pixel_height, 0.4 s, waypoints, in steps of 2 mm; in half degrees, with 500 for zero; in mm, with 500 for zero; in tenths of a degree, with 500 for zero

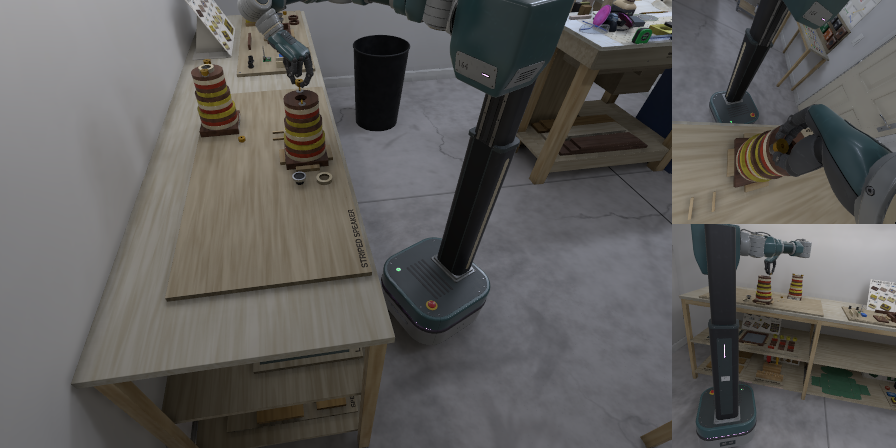R -116 472 1059, -1 100 1, 91 1 -40, 17, tips 15 31 124, 23 63 126, 6 63 125, -10 43 56, -22 42 51. Base. Camera 1584, -1 71 70, 100 1 0

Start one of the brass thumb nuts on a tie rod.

R298082552500500500485t501512497i499495498m500493497r500500500l500500500
